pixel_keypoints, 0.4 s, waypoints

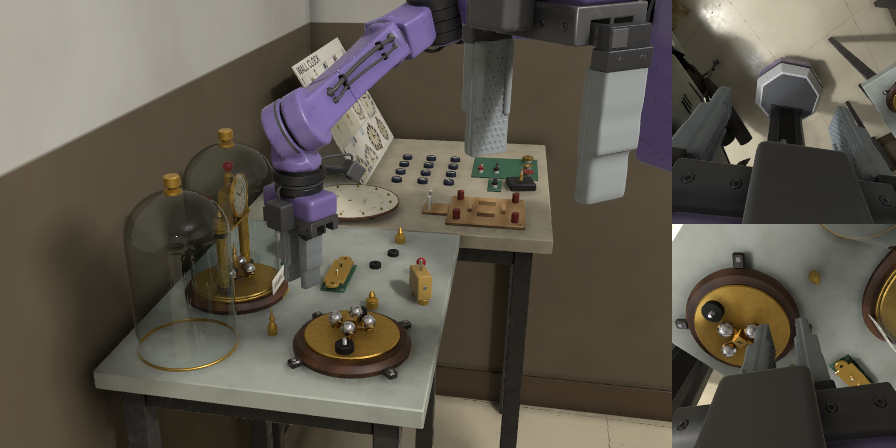R -46 68 1039, 2 93 37, -71 -25 65, 23. L 123 -42 464, 2 93 37, -44 -33 84, 94. Base. Camera 551, -2 -93 -37

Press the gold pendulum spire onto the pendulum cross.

R432461521440591515434572524 L717112500 B500500500
